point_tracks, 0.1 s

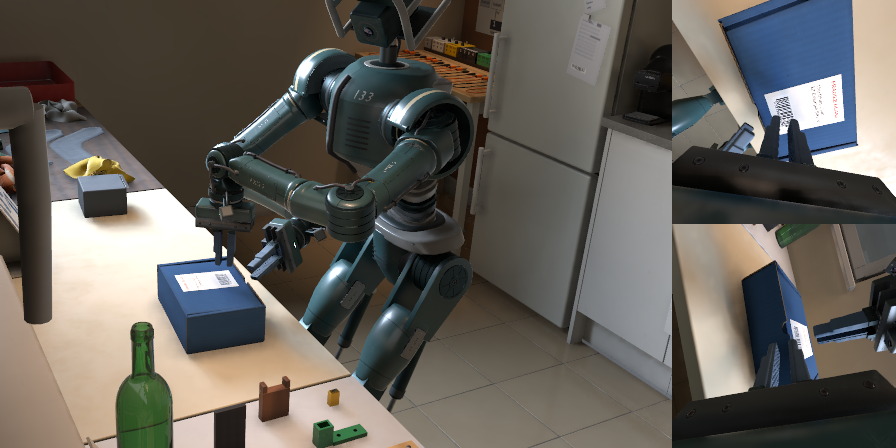R -169 97 1740, -56 52 -64, -22 -84 -49, 15. L -226 71 1680, -7 92 38, -99 -10 5, 12. Base. Camera 1602, 6 -92 -38
0: (288.7, 238.6, 1.818)
1: (257.1, 275.9, 1.749)
2: (252.6, 262.5, 1.732)
10: (224.8, 202.8, 1.634)
11: (215.5, 257.1, 1.681)
12: (231.3, 258.7, 1.679)
base: (0.000, 0.000, 0.000)

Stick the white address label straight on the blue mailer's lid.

0: (290.3, 228.7, 1.841)
1: (261.7, 272.8, 1.782)
2: (252.2, 244.1, 1.746)
10: (229.0, 187.1, 1.589)
11: (209.4, 242.3, 1.636)
12: (245.6, 246.1, 1.632)
